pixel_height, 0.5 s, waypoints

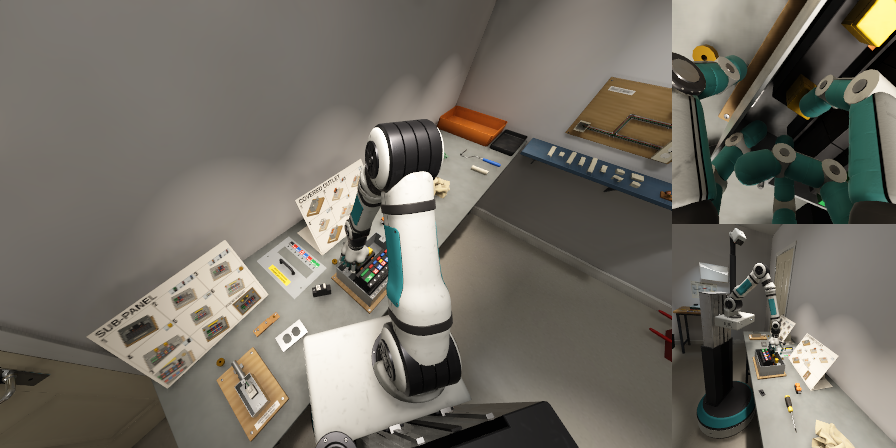R 75 831 474, 2 100 4, 46 3 -89, 53, tips 0 -59 147, 30 -7 137, -12 -17 93, -14 20 147, -23 -7 147. Base. Camera 922, 0 77 64, 100 0 0

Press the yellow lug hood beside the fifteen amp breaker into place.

R353259128496500502501t500500500i501499504m500500500r499499499l500500500 B500500500
